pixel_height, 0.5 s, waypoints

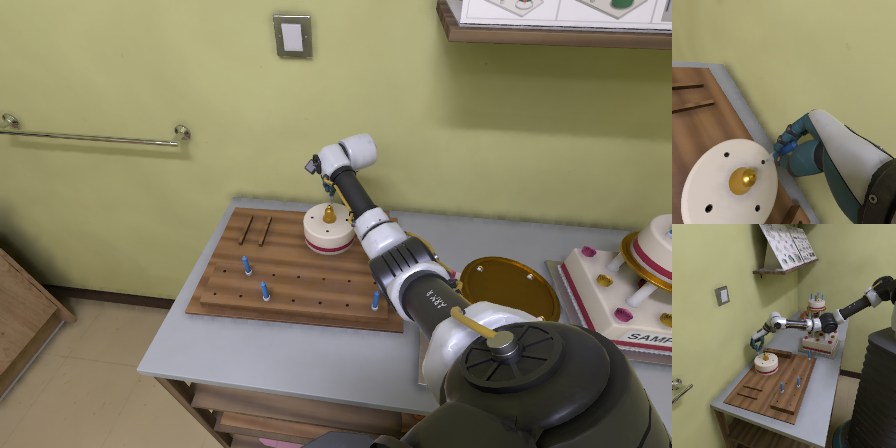R -15 568 726, -4 100 9, -39 -10 92, 1, tips 15 39 124, 23 52 125, 7 59 125, -10 43 56, -22 42 51. Base. Head -41 44. Camera 717, 0 70 72, 100 0 0

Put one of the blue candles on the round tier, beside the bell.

R330192138504500501499t498513495i500499499m499489495r500500500l501499501 B500500500 E500500
